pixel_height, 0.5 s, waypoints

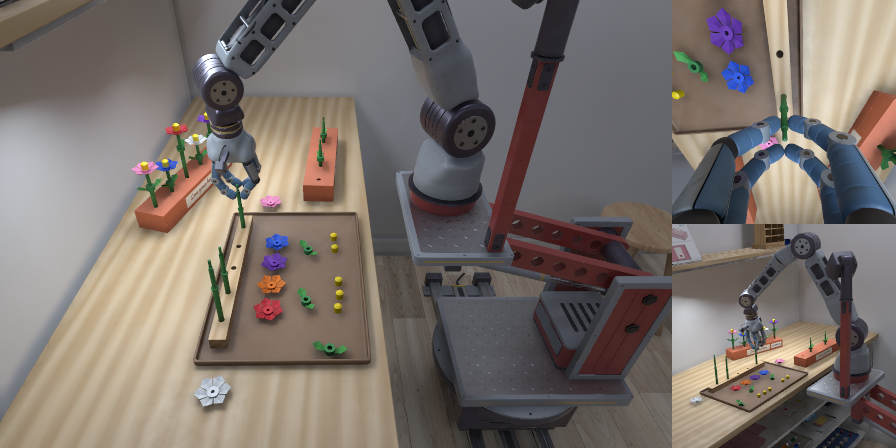R -203 535 833, 1 98 18, -100 0 4, 6, tips 18 -10 147, 18 12 147, -18 8 147, -18 -8 147. Base. Camera 658, 1 60 80, 100 -1 0

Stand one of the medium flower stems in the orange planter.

R237170163500501501494t500505499i500495498m500498498r500502498 B500500500
